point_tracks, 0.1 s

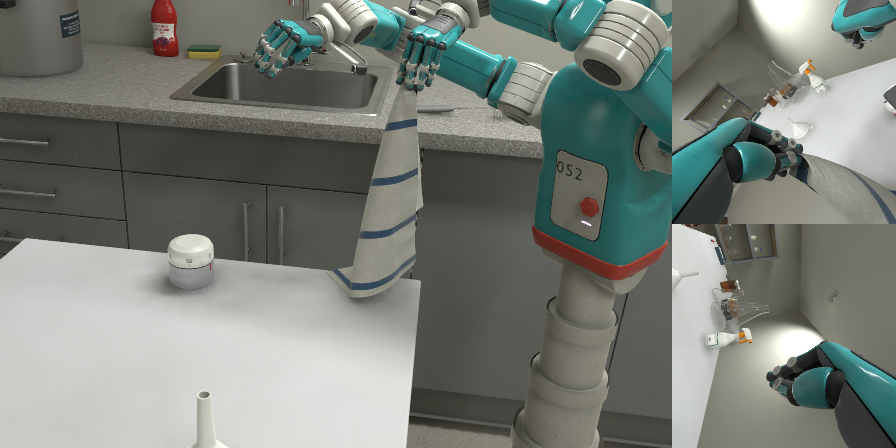R -86 -196 953, -67 74 -4, -21 -24 -95, 0, tips 8 30 81, 15 31 82, 2 33 83, -8 32 81, -18 33 72. L 90 -181 935, -34 91 24, 48 -5 88, 0, tips 11 -28 83, 18 -33 83, 3 -32 83, -8 -28 80, -18 -30 72. Camera 1452, 4 -90 -43
0: (331.3, 3.0, 0.958)
1: (270.7, 74.1, 0.963)
2: (266.1, 67.4, 0.944)
3: (0.008, 0.030, 0.081)
4: (0.015, 0.031, 0.082)
5: (0.002, 0.033, 0.083)
6: (-0.008, 0.032, 0.081)
7: (-0.018, 0.033, 0.072)
10: (442.3, -14.2, 0.906)
11: (409.5, 80.5, 0.943)
12: (403.2, 78.5, 0.926)
13: (0.011, -0.028, 0.083)
14: (0.018, -0.033, 0.083)
15: (0.003, -0.032, 0.083)
16: (-0.008, -0.028, 0.080)
17: (-0.018, -0.030, 0.072)

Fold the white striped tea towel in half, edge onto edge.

0: (331.4, 3.0, 0.958)
1: (270.8, 74.2, 0.963)
2: (266.1, 67.3, 0.944)
3: (0.009, 0.032, 0.081)
5: (0.003, 0.031, 0.082)
7: (-0.019, 0.034, 0.072)
10: (442.2, -14.1, 0.906)
11: (409.4, 80.5, 0.943)
12: (403.1, 78.6, 0.926)
13: (0.012, -0.044, 0.076)
14: (0.013, -0.024, 0.079)
15: (0.004, -0.027, 0.081)
16: (-0.008, -0.029, 0.080)
